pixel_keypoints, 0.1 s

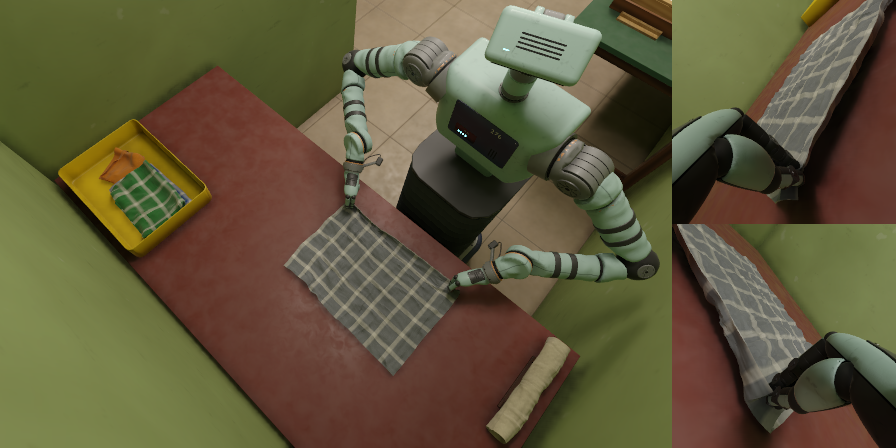R 46 -60 1280, -8 65 75, -21 73 -65, 0, tips 11 36 105, 18 40 105, 5 36 104. L 345 185 1173, -29 46 84, 91 -13 39, 0, tips 12 -31 106, 15 -43 105, 3 -41 105. Base. Camera 1178, 1 -40 -91

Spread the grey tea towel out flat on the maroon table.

R517431499514467502512473503t503519492i498488495m500496498 L636569501617590502611592503t503478491i502514494m501507497 B500500500
